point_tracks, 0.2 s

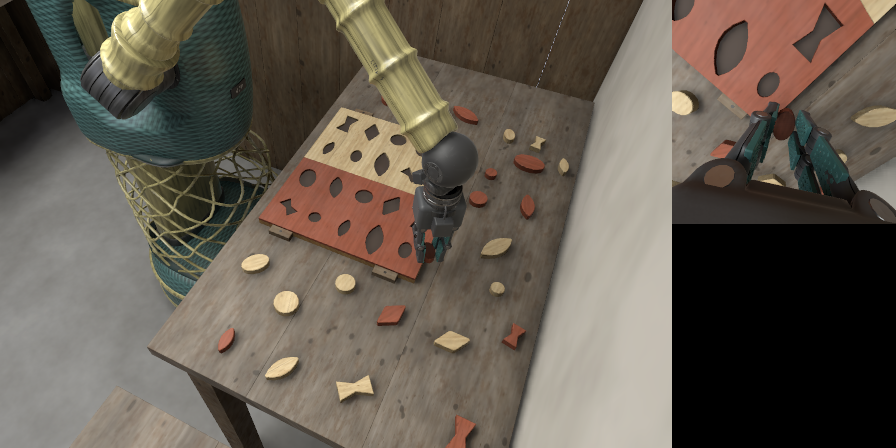R 180 44 958, 1 63 78, 100 -5 3, 25. Base. Camera 852, 0 -62 -78
0: (437.9, 205.1, 0.865)
1: (416.8, 246.4, 0.958)
2: (439.8, 245.2, 0.959)
base: (0.000, 0.000, 0.000)

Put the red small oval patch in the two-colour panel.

0: (425.4, 200.8, 0.875)
1: (411.0, 241.0, 0.969)
2: (422.1, 241.9, 0.968)
